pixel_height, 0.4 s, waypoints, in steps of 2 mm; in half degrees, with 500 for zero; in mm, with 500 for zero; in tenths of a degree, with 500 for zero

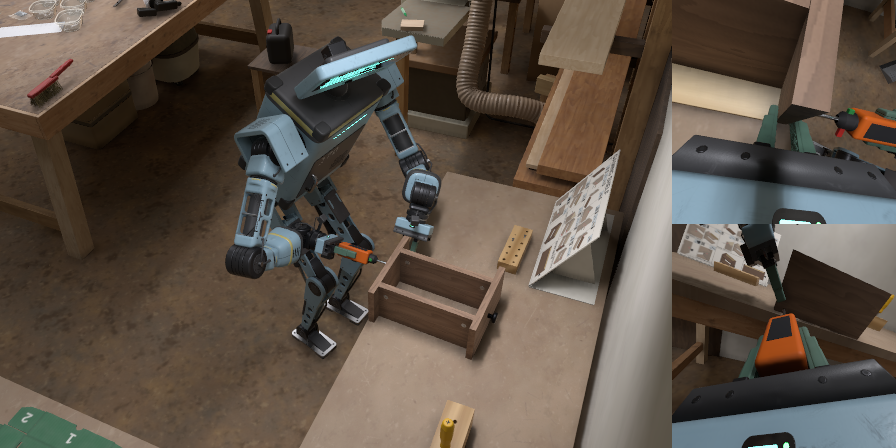R -13 1523 1507, 89 -1 -46, -40 -54 -74, 42. L 142 1495 1448, -28 79 -54, -89 0 46, 18. Base. Camera 2312, -3 68 73, 100 5 0

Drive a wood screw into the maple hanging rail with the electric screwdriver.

R351251394480501509490 L407258409500497499482 B500500500
